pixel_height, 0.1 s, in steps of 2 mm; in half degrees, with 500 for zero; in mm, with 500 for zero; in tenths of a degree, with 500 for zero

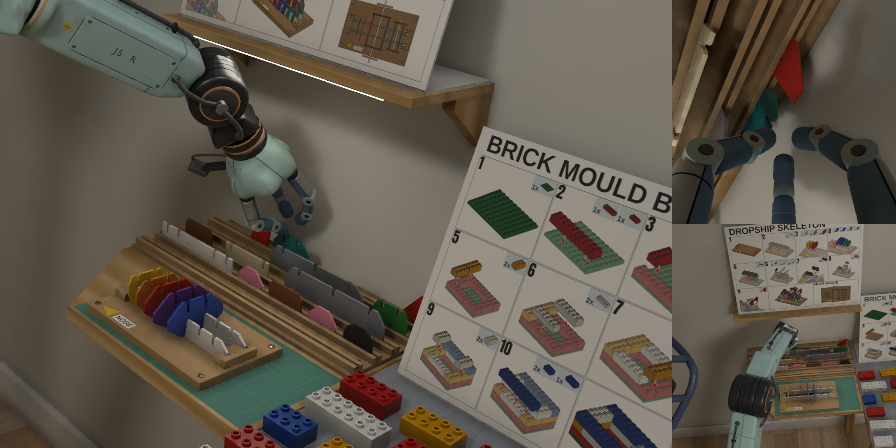R -17 486 1169, 41 81 42, 57 -59 57, 16, tips 0 -16 147, 14 8 147, -14 8 146. Base. Camera 1322, 4 39 92, 99 -10 0

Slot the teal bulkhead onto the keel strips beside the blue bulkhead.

R288217417500500500499t500500500i500500500m500500500 B500500500
